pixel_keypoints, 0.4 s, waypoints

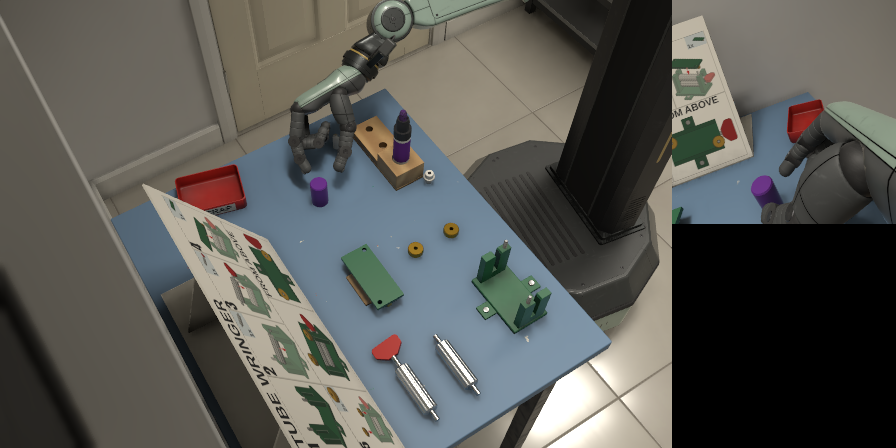R -23 -103 1248, 4 100 7, -100 4 1, 20, tips 20 29 149, 20 84 150, 8 53 90, -13 49 79. Base. Camera 1036, -4 -56 -83

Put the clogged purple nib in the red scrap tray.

R496226471521332473500339469t500503500i501495500m499500500r500500501 B500500500
